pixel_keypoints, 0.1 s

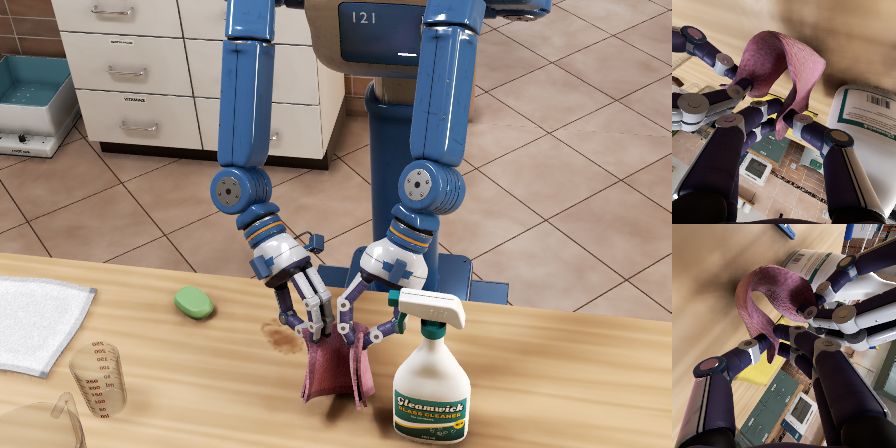R -24 152 1338, 49 86 -14, 51 -41 -75, 2, tips 0 -23 144, 12 -4 145, -12 -4 145. L 35 159 1319, -41 89 22, 91 39 10, 1, tips 0 7 145, 12 -9 148, -12 -14 145. Camera 1113, -5 -75 -66

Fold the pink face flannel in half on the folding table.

R427555513465665514470660516t500505499i500495498m500497498 L539561502509673506499666507t500491496i500513494m500502499
